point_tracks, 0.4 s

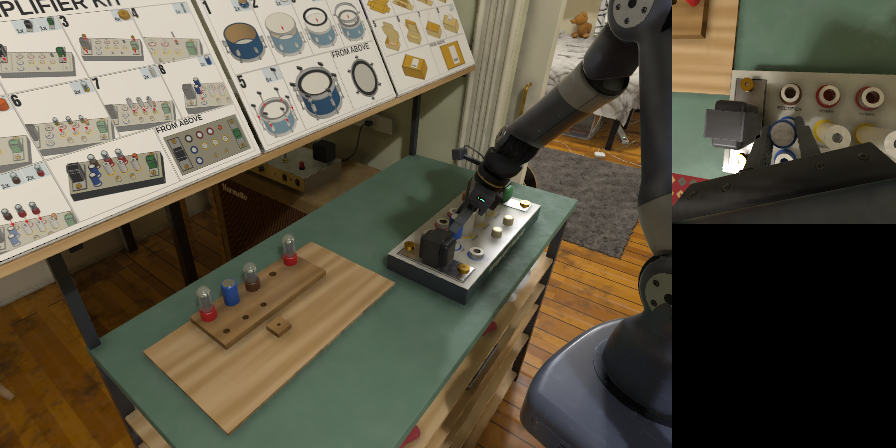R 274 -3 982, -38 70 60, 34 -50 80, 31. Base. Camera 647, -2 -84 -54
0: (485.9, 181.6, 0.910)
1: (453.7, 227.4, 0.962)
2: (456.4, 216.2, 1.003)
base: (0.000, 0.000, 0.000)

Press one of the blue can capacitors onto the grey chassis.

0: (485.0, 183.6, 0.912)
1: (453.2, 227.9, 0.968)
2: (455.4, 219.3, 1.000)
